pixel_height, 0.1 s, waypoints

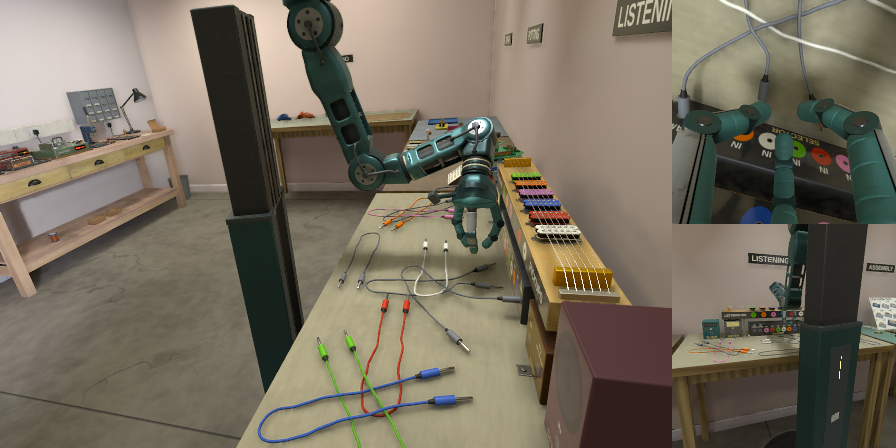R 278 407 801, 2 100 -8, 46 6 89, 28, tips 0 -22 152, 20 11 153, -19 11 152. Base. Camera 505, -4 38 92, 100 10 0

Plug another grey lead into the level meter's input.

R477262058500470501501t500500501i500500500m499500501
